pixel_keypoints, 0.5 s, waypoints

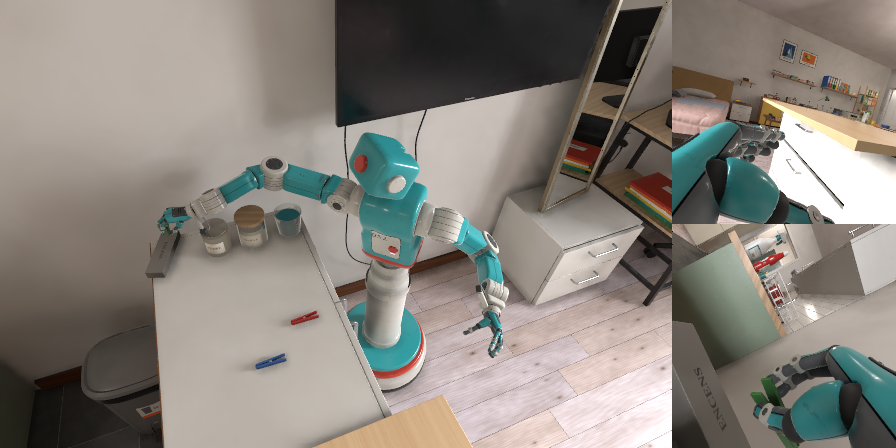R -475 19 1143, -56 61 56, -79 -17 -59, 12, tips 11 18 83, 16 40 83, 4 40 83, -7 28 39, -14 26 35. L 343 283 982, -79 57 -25, -50 -35 79, 63, tips 10 8 81, 14 -69 82, 3 -70 83, -8 -70 80, -19 -69 68. Camera 899, -1 -71 -70

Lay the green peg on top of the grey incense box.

R341472502335513504327512511t501511497i499495498m500495498r500500499l500500500 L674627501
